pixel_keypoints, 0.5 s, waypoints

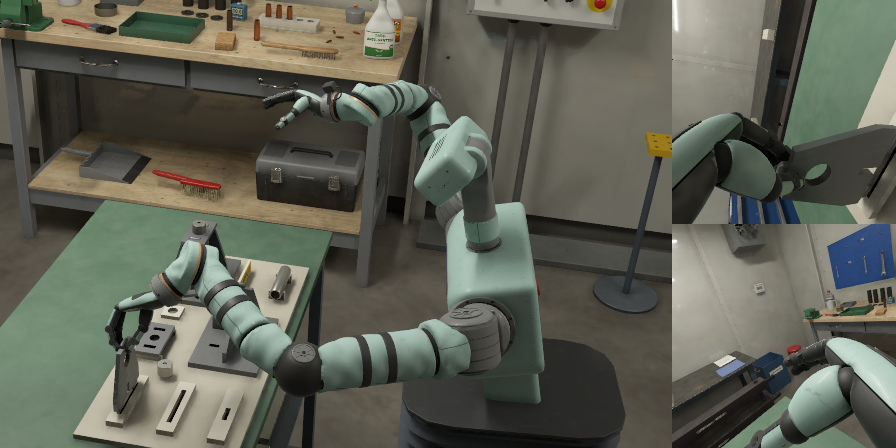R -133 -232 2084, -90 43 -3, -31 -58 76, 81, tips 13 -10 103, 18 89 104, 3 90 105. L -382 221 1788, -24 97 -2, 96 23 -14, 3, tips 13 -33 105, 18 -48 105, 4 -48 105. Base. Camera 1241, 6 -87 -49

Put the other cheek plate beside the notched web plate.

R488299500444353500432318500 L334545496313639500305633502t501483493i499509496m500506497 B500500500
